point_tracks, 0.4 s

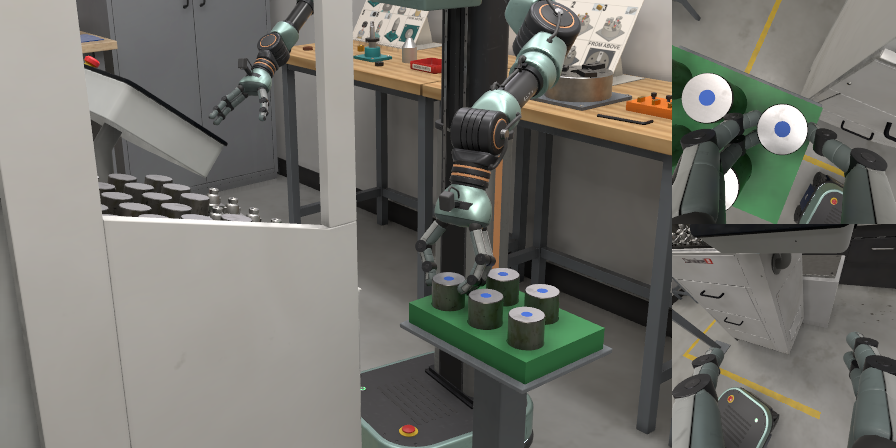R -244 -270 2279, -34 80 -49, -85 -4 52, 126, tips 0 -75 146, 12 74 147, -12 74 147. L 173 87 1394, -20 98 0, -83 -17 54, 42, tips 0 29 145, 12 -30 146, -12 -30 146. Base. Camera 620, -3 -94 -35
0: (256.1, 81.0, 2.338)
1: (261.5, 114.9, 2.241)
2: (215.0, 116.1, 2.317)
3: (0.000, -0.075, 0.146)
4: (0.012, 0.074, 0.147)
5: (-0.012, 0.074, 0.147)
10: (463.6, 203.1, 1.394)
11: (429.9, 275.5, 1.411)
12: (466.1, 283.8, 1.378)
13: (0.000, 0.029, 0.145)
14: (0.012, -0.030, 0.146)
15: (-0.012, -0.030, 0.146)
base: (0.000, 0.000, 0.000)

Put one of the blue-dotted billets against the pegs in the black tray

0: (256.1, 81.1, 2.337)
1: (261.6, 115.0, 2.240)
2: (215.1, 116.2, 2.316)
10: (464.9, 180.4, 1.379)
11: (435.0, 254.6, 1.392)
12: (462.8, 260.6, 1.367)
13: (0.000, -0.001, 0.132)
14: (0.012, -0.005, 0.138)
15: (-0.012, -0.004, 0.138)
